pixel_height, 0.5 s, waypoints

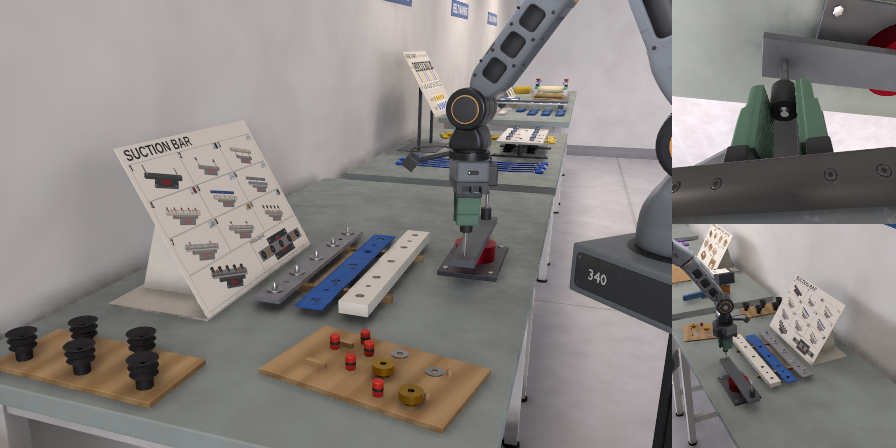R 228 287 1089, 0 100 0, 4 0 100, 21. Base. Camera 416, 0 27 96, 100 0 0

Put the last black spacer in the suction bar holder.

R464239086500500500480 B500500500
